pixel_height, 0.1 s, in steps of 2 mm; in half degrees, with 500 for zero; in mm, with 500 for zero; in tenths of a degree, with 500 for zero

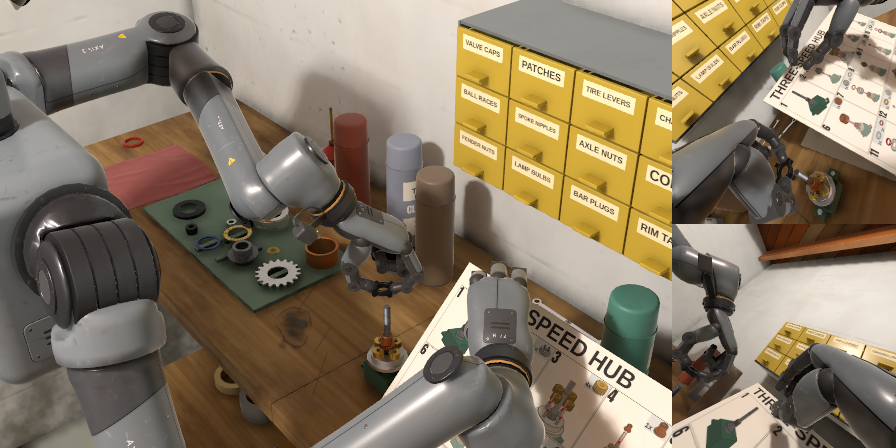R 151 650 814, 16 56 81, 9 -83 55, 12, tips 17 32 124, 25 61 124, 6 61 124, -14 61 121. L 30 719 939, 0 100 1, -100 0 -8, 9, tips 17 -28 108, 25 -62 109, 6 -44 68, -13 -41 60. Base. Camera 1780, -3 54 84, 100 5 0

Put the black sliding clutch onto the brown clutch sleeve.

R486301565500500500500t500500500i500500500m500499500r500500500 L385298524499501499496t500498499i500503499m500500500r500500500 B500500500
